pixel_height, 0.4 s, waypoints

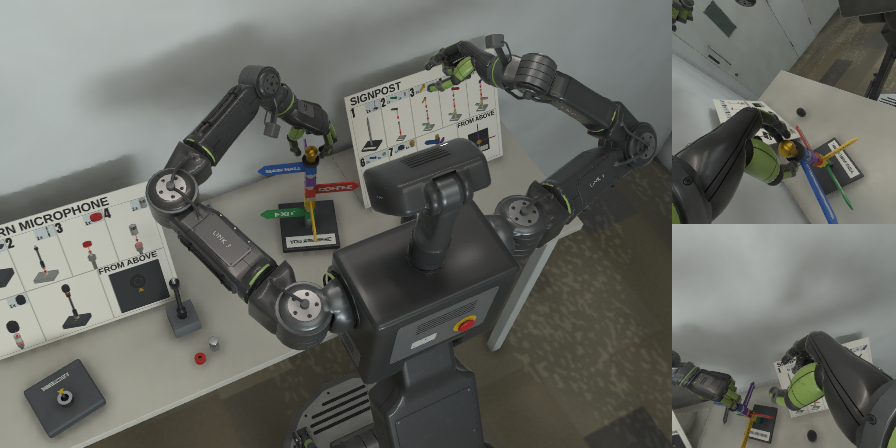R 245 1091 1092, -77 64 -1, -2 0 100, 26, tips 15 18 124, 15 76 126, 6 43 74, -10 40 66, -21 39 60. L 7 1289 1052, -2 100 -1, -100 -2 -10, 37, tips 15 -21 124, 24 -73 125, 6 -73 126, -10 -41 63, -21 -39 57. Base. Camera 1590, 4 83 56, 100 -5 0

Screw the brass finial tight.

R432075498500500500499t500500500i500500500m500500500r500500500l500500500 L310150302501414499501t500500500i500500500m500500500r500500502l500500502 B500500500
